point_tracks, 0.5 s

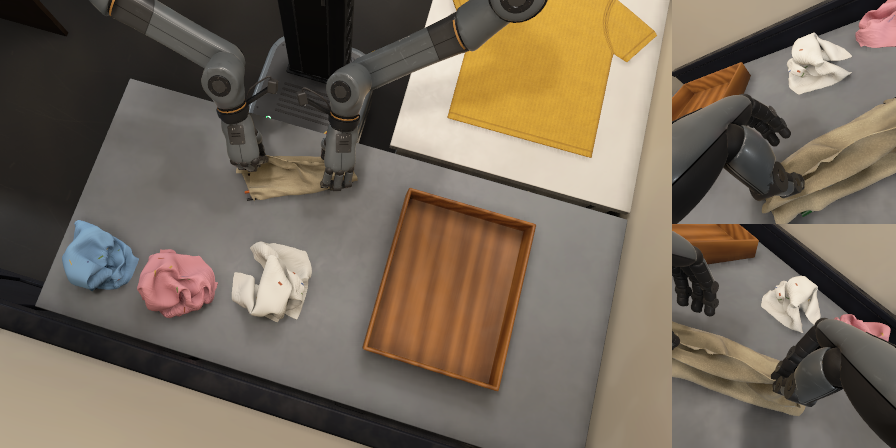R -169 -150 1129, 18 16 97, -2 99 -16, 0, tips 16 39 123, 24 49 124, 6 48 125, -13 48 121. L -22 -126 1143, -21 23 95, -11 -97 21, 49, tips 17 -14 124, 27 -80 125, 6 -80 124, -16 -80 121. Base. Camera 1165, 0 -20 -98
0: (241.6, 140.2, 1.012)
1: (260.8, 152.8, 1.131)
2: (260.4, 161.3, 1.128)
3: (0.016, 0.039, 0.123)
4: (0.024, 0.049, 0.124)
5: (0.006, 0.048, 0.125)
6: (-0.013, 0.048, 0.121)
10: (336.8, 148.5, 1.029)
11: (324.0, 153.9, 1.150)
12: (327.1, 182.4, 1.136)
13: (0.017, -0.014, 0.124)
14: (0.027, -0.080, 0.125)
15: (0.006, -0.080, 0.124)
16: (-0.016, -0.080, 0.121)
base: (0.000, 0.000, 0.000)

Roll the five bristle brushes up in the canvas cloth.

0: (237.9, 145.6, 0.994)
1: (257.5, 156.6, 1.112)
2: (257.4, 165.3, 1.110)
3: (0.021, 0.065, 0.112)
4: (0.023, 0.033, 0.118)
5: (0.006, 0.040, 0.120)
10: (338.2, 150.9, 1.009)
11: (326.0, 153.1, 1.130)
12: (327.7, 183.0, 1.118)
16: (-0.016, -0.081, 0.121)
